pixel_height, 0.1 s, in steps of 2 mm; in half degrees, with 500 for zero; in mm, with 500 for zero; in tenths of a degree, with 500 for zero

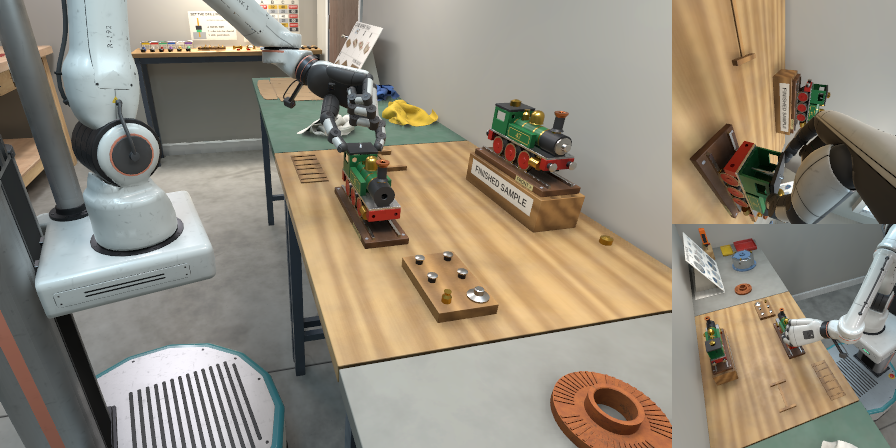R 52 281 854, 17 56 -81, 98 1 21, 35, tips 19 28 176, 22 105 178, 9 64 90, -15 60 80, -31 59 73. Base. Camera 1260, 0 48 88, 100 -1 0

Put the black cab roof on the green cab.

R359143489500500500485t500506499i500494499m500499501r500500500l501500501 B500500500
